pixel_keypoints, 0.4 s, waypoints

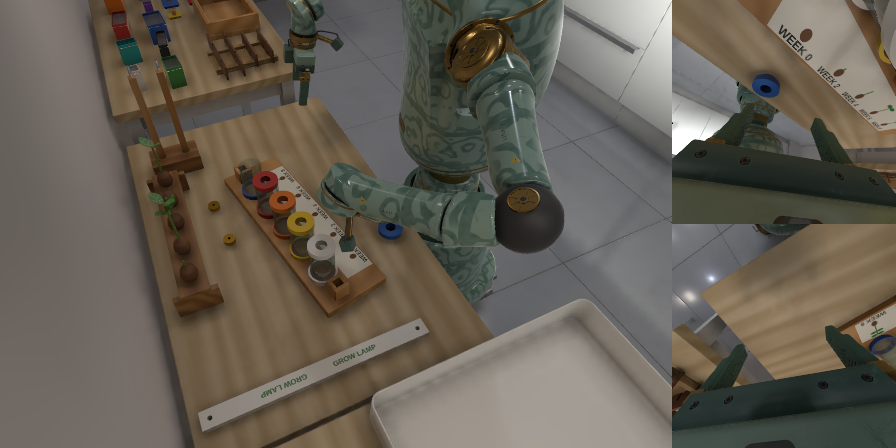R -96 -359 1205, -12 67 73, 20 74 -65, 110. L 66 -27 962, 25 14 96, -90 -33 29, 80. Base. Camera 821, -1 -65 -76

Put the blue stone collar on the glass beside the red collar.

R466231500 L532483551528484545566514536 B500500500
